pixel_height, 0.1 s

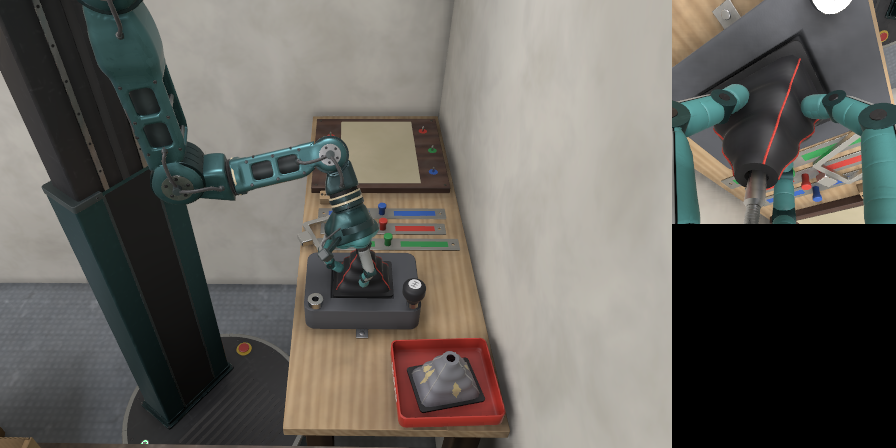R 24 783 738, 3 100 3, -48 -2 87, 56, tips 0 -41 152, 22 12 149, -37 21 152. Base. Camera 883, -1 67 74, 100 1 0

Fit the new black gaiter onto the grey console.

R351267099498500502485t500513497i498500500m516491496
